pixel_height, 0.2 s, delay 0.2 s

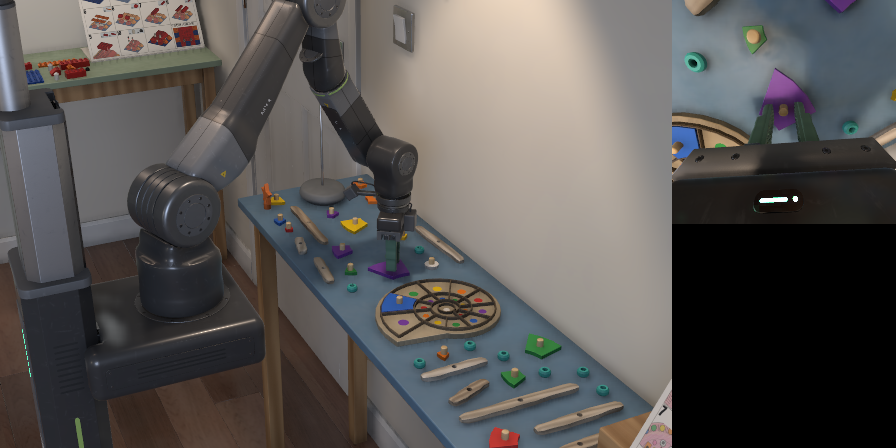R 100 956 1793, 0 100 0, 22 0 98, 26. Base. Camera 981, -1 44 90, 100 2 0

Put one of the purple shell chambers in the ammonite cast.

R392257032500500500474 B500500500
